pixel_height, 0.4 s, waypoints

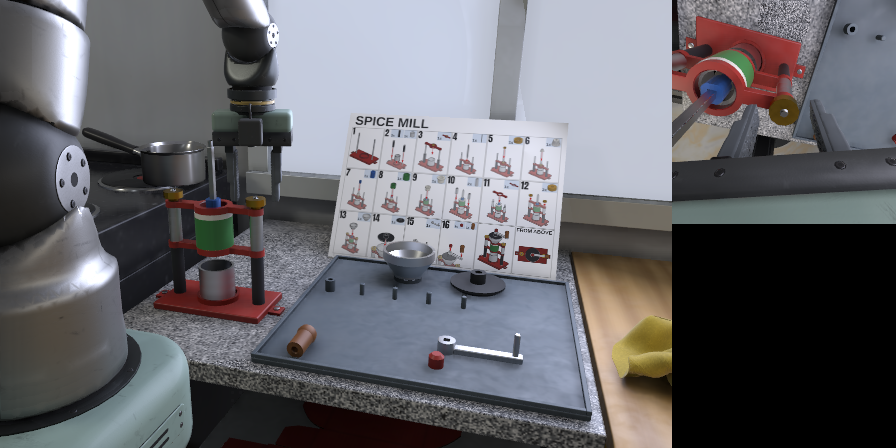R -118 222 850, 0 100 0, 100 0 3, 49. Camera 414, 0 30 95, 100 -1 0

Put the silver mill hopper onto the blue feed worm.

R290176210511489501500
